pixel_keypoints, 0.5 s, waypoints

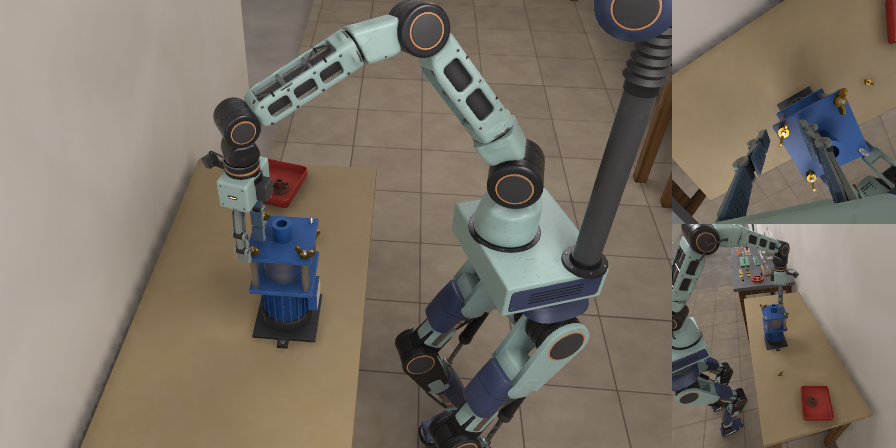R -166 36 1372, 1 74 67, 34 -63 69, 53. Base. Camera 1212, 0 -75 -66

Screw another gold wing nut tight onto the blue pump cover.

R409457500426542503405512497 B500500500
